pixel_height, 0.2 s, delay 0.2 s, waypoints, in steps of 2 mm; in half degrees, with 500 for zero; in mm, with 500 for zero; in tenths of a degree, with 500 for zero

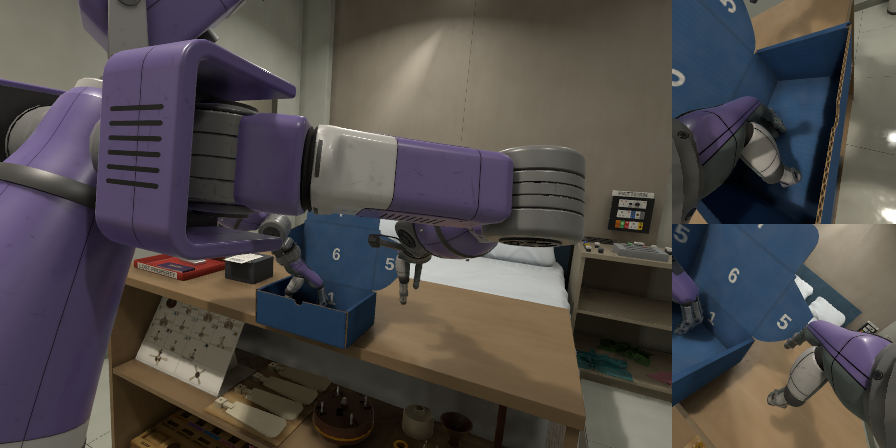R 166 263 817, 4 97 24, 16 -24 96, 96, tips 14 10 125, 21 105 124, 4 153 102, -13 68 121. L -64 369 908, -15 99 -4, -95 -16 -26, 61, tips 15 -9 124, 21 -85 125, 4 -85 125, -12 -85 122. Base. Camera 1192, 1 15 99, 100 -6 0

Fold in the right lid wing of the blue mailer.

R390290464500499500500t500499500i500500500m503502500r500501501 L298317405499500505503t500500500i502492500m500503502r500501500 B499500500
